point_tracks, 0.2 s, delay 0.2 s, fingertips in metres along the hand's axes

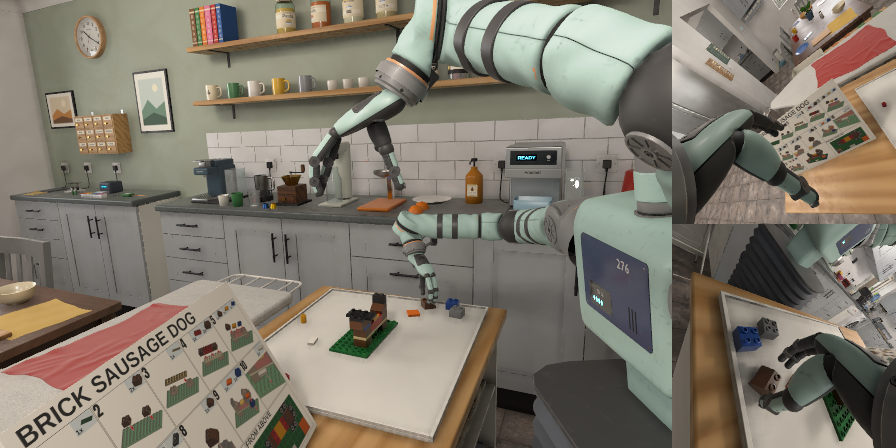R 249 195 1305, 6 97 22, 20 20 -96, 49, tips 13 9 105, 20 70 105, 5 71 105. L 29 -49 595, 6 97 22, 100 -5 -4, 81, tips 13 10 103, 18 -89 104, 3 -90 105. Base. Camera 1385, -6 -97 -22
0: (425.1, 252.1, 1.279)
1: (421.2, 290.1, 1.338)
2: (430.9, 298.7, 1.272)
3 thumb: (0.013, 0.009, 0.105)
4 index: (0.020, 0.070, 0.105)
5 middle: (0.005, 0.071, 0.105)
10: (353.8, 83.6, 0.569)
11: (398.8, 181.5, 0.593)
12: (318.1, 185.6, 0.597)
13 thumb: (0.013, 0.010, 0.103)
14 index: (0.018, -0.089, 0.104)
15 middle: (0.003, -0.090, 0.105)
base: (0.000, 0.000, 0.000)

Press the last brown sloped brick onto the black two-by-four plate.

0: (425.3, 257.5, 1.282)
1: (422.3, 296.0, 1.335)
2: (430.0, 303.1, 1.282)
3 thumb: (0.013, 0.015, 0.105)
4 index: (0.020, 0.061, 0.105)
5 middle: (0.005, 0.062, 0.105)
10: (353.8, 83.6, 0.569)
11: (398.9, 181.4, 0.593)
12: (318.2, 185.6, 0.597)
